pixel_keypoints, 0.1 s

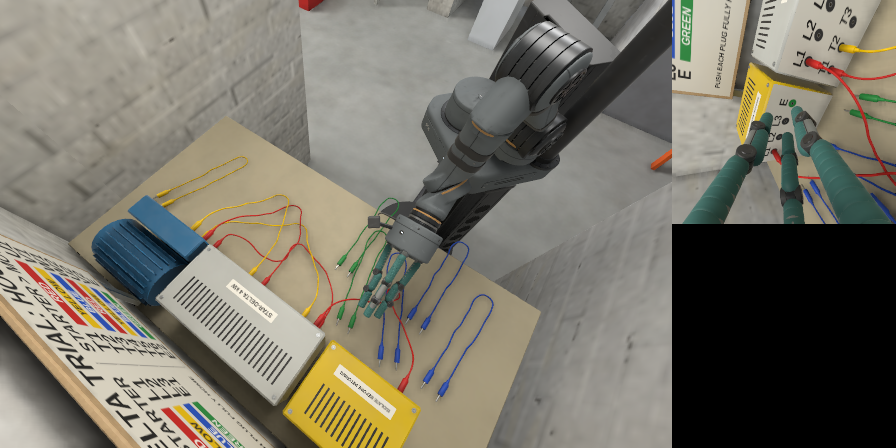R 73 175 631, -50 86 10, -60 -42 68, 30. Base. Camera 831, 3 -45 -90

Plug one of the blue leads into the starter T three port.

R586572480565658481547634482 B500500500
